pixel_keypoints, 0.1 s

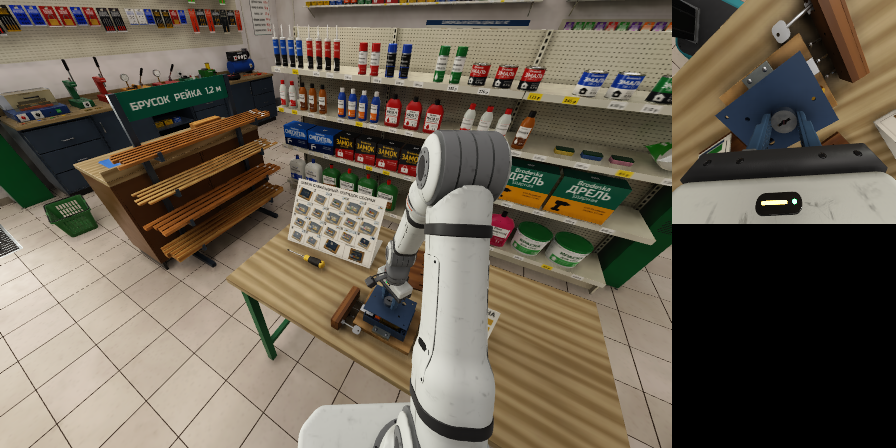R 177 253 810, 0 77 64, -48 -56 68, 35. Base. Camera 824, 0 -77 -64

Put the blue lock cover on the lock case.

R558582513555619526551612497 B500500500
